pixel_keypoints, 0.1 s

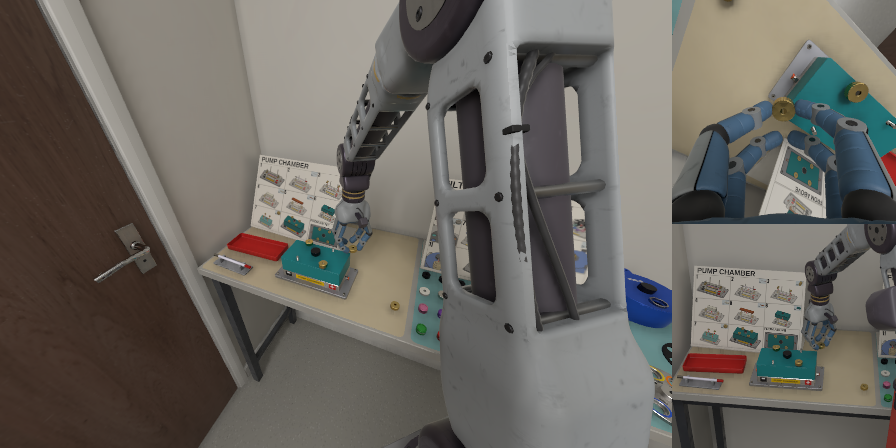R 44 58 671, 0 84 55, -96 15 -24, 20, tips 18 -18 147, 18 18 147, -18 11 144, -18 -10 144. Base. Head -18 33. Camera 541, 0 -84 -54

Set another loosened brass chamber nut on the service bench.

R536484456537538453528537467t500508497i499488496m500497499r500503499 B500500500 E501500
